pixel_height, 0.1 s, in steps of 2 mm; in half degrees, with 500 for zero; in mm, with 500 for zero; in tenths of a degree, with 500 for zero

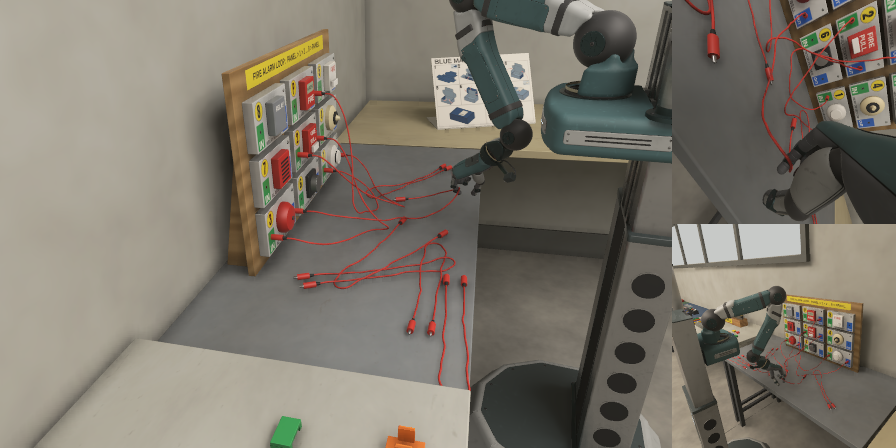R 342 588 1347, 14 88 44, -97 3 26, 13, tips 15 27 124, 15 66 125, 6 43 74. Base. Camera 1442, -2 45 89, 100 4 0

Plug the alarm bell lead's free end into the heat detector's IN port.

R455183435496503501501t500500500i500500500m500500500 B500500500
